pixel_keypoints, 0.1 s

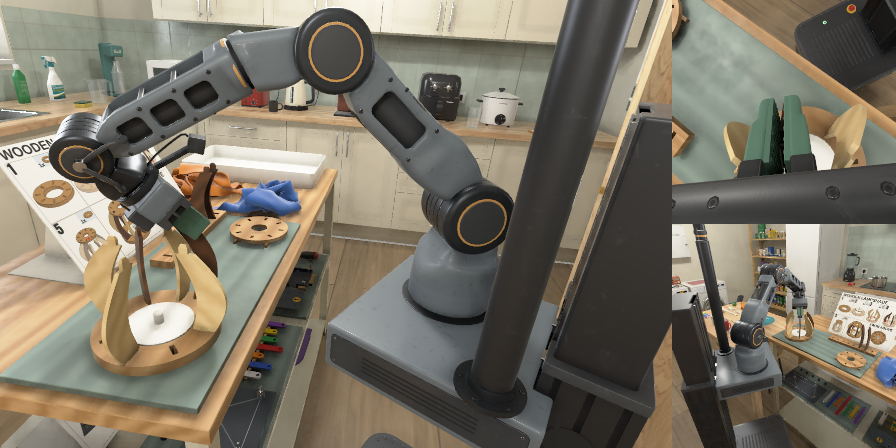R -228 1 636, 50 53 68, 60 35 -72, 6. Base. Camera 466, 6 -91 -41

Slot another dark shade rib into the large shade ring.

R298439508359501504362507510
